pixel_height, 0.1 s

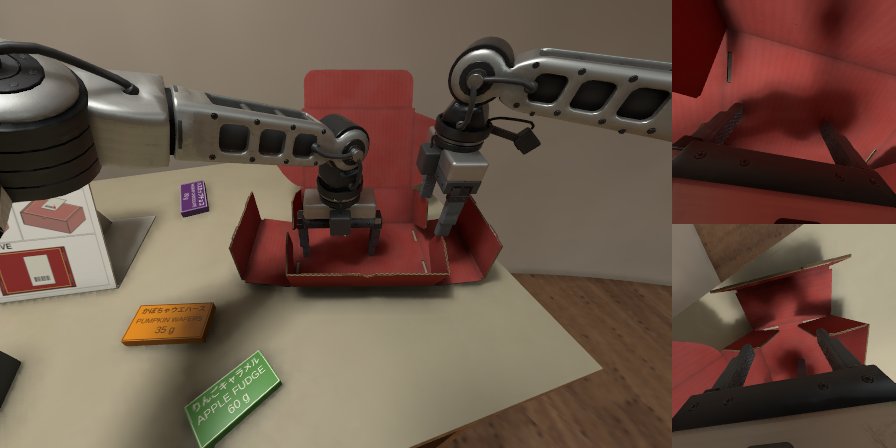R 167 281 356, 0 100 4, 2 4 -100, 87. L 6 364 340, 0 100 1, 100 0 2, 109. Base. Head -10 42. Camera 379, 0 66 75, 100 0 0

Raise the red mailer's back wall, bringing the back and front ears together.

R430221067510499500481 L338253001499500500501
